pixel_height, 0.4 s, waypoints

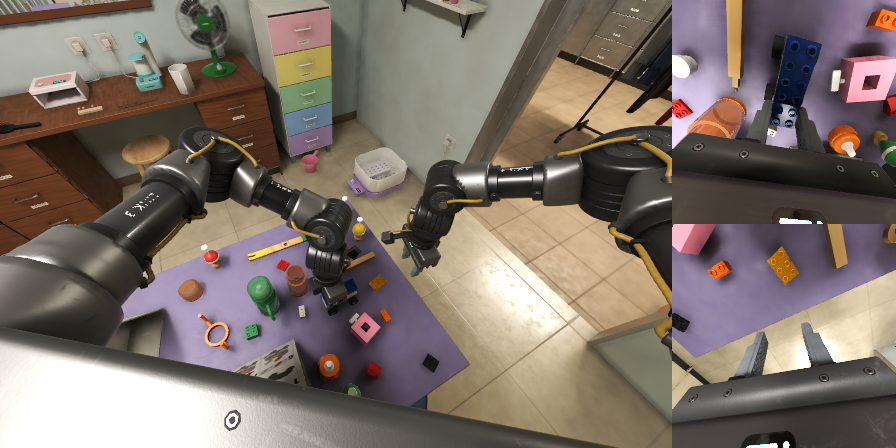R 204 634 345, 0 100 0, -27 0 96, 46. L -19 674 271, 0 100 -1, 45 0 -89, 31. Base. Camera 750, 0 80 60, 100 0 0

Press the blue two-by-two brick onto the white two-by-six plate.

R409263115 L328296067500500500469 B500500500
